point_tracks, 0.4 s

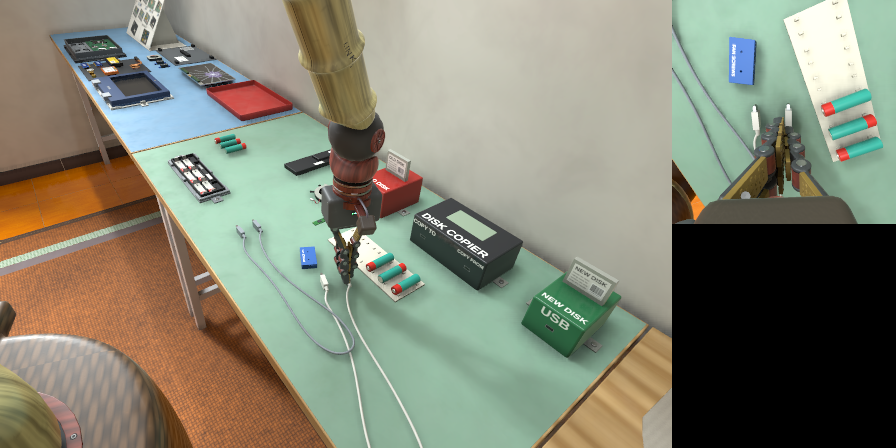R 20 86 765, -3 79 61, 95 -15 25, 0. Base. Camera 578, 3 -79 -61
0: (349.1, 217.4, 0.692)
1: (340.5, 269.2, 0.763)
2: (350.5, 267.3, 0.768)
base: (0.000, 0.000, 0.000)

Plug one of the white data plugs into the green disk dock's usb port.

0: (375.7, 213.7, 0.706)
1: (341.1, 264.5, 0.756)
2: (361.6, 266.0, 0.775)
